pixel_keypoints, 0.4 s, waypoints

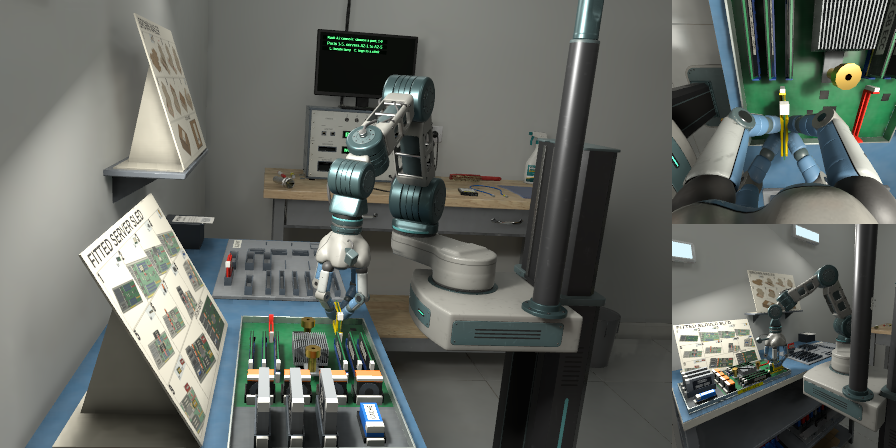R 4 169 1196, -10 97 21, -77 -21 60, 12, tips 0 -15 155, 15 0 156, 0 16 156, -15 0 155. Base. Camera 486, 7 -97 -22

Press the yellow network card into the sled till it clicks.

R507538499506627503497623497t500520489i467500477m500468478r532500478 B500500500
